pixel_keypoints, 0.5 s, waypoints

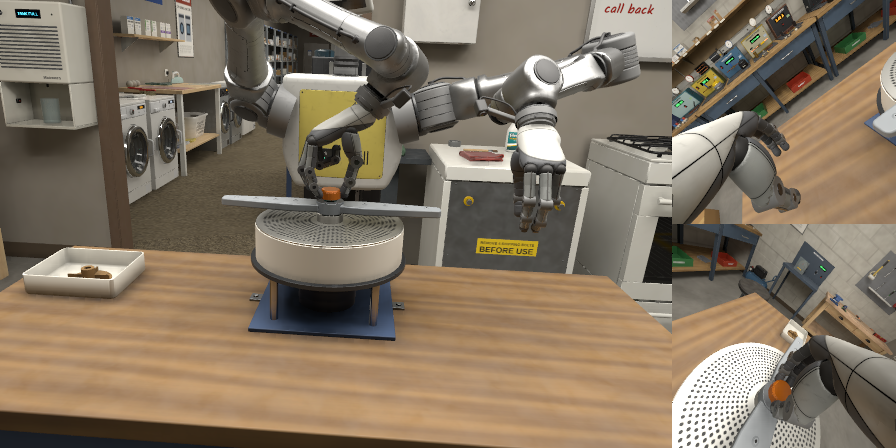R -9 -59 856, -3 95 32, -100 -4 1, 25, tips 15 29 134, 26 70 136, 7 71 135, -11 44 63. L 308 -14 820, -4 95 31, 6 -31 95, 58, tips 13 -14 134, 25 -88 136, 7 -88 136, -11 -43 71. Base. Camera 1245, 4 -95 -31

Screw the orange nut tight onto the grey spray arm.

R496340500498450485491443514t501520494i498489497m500490496r500502498 L697377500679477497692496503t500500500i500500500m500500500r500500499 B500500500
